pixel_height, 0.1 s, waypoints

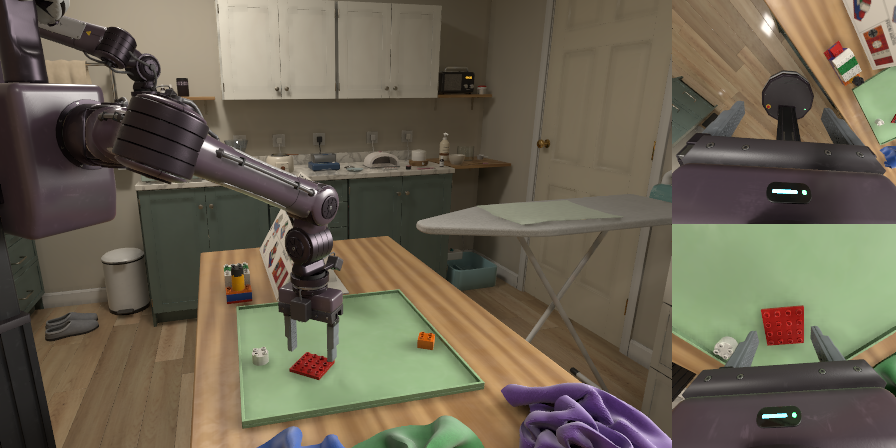R -50 451 758, 0 100 0, 90 0 -44, 74. L -488 128 1209, 0 100 0, 87 0 -49, 110. Base. Camera 497, 0 27 96, 100 1 0

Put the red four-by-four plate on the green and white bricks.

R311358023500499500500 L151150370500500500500 B500500500
